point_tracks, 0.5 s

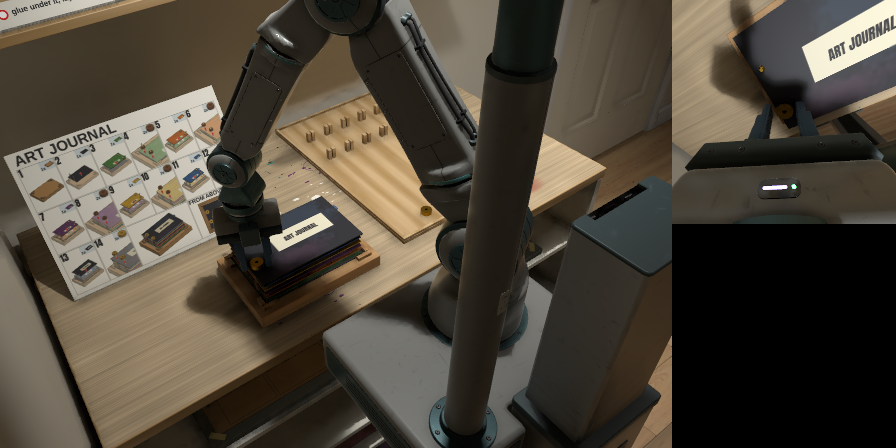R -146 67 1086, 6 75 66, 98 -18 12, 33. Base. Camera 863, -5 -75 -66
0: (244.3, 209.4, 1.007)
1: (240.4, 262.6, 1.083)
2: (269.4, 257.0, 1.089)
base: (0.000, 0.000, 0.000)

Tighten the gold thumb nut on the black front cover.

0: (244.6, 209.4, 1.007)
1: (250.1, 262.0, 1.083)
2: (260.4, 257.9, 1.089)
